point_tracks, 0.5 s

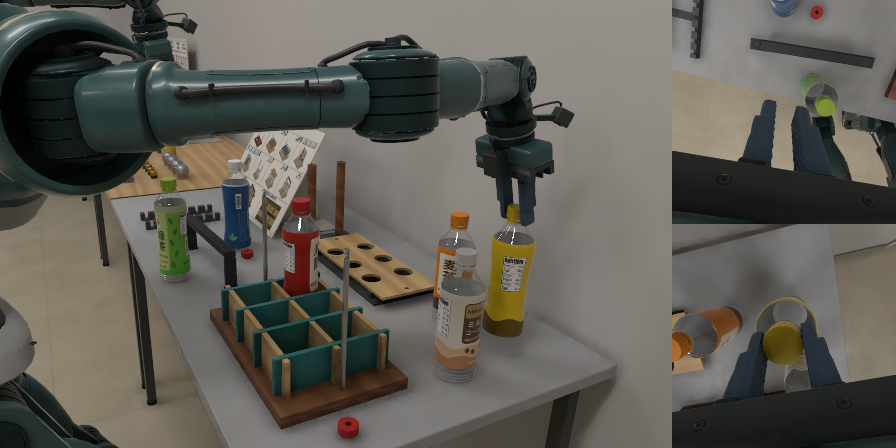R 280 -17 866, 20 88 44, 48 30 -82, 31. L -353 -259 1159, 8 88 46, 47 38 -80, 16. Base. Camera 1262, 2 -94 -33
0: (510.8, 139.1, 0.814)
1: (504.0, 207.4, 0.887)
2: (528.5, 216.8, 0.845)
10: (151.1, 37.8, 1.104)
11: (166.5, 99.5, 1.145)
12: (162.6, 96.1, 1.174)
base: (0.000, 0.000, 0.000)

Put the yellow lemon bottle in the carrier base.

0: (482.0, 64.1, 0.803)
1: (482.1, 141.2, 0.866)
2: (492.4, 143.4, 0.850)
10: (151.1, 37.9, 1.104)
11: (166.5, 99.6, 1.145)
12: (162.6, 96.2, 1.174)
